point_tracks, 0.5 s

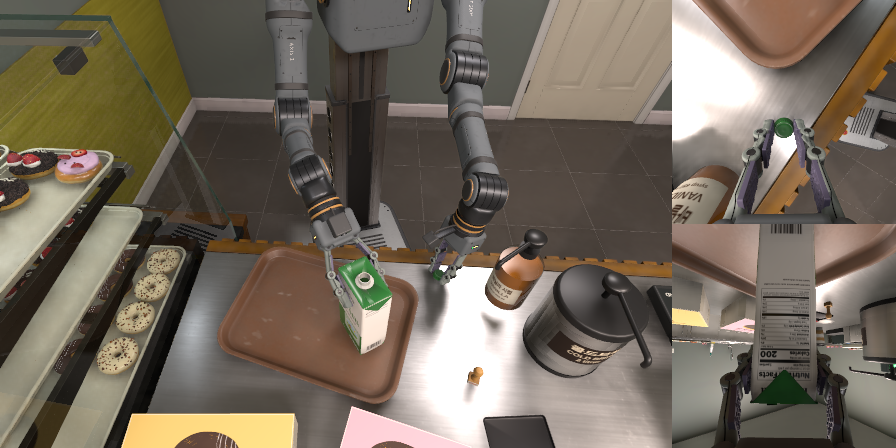R 48 118 707, 42 90 -12, 88 -37 28, 59. L 235 105 894, -18 72 68, -47 -67 58, 26. Camera 1687, -2 -65 -76
0: (333.6, 228.3, 0.721)
1: (342.4, 298.9, 0.696)
2: (380.9, 280.2, 0.718)
10: (461.1, 232.4, 0.813)
11: (433.9, 262.5, 0.907)
12: (446.7, 277.6, 0.880)

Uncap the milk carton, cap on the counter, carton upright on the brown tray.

0: (334.2, 229.2, 0.723)
1: (335.4, 303.4, 0.693)
2: (388.5, 277.6, 0.724)
10: (462.5, 229.6, 0.808)
11: (432.5, 257.5, 0.907)
12: (450.4, 278.5, 0.870)
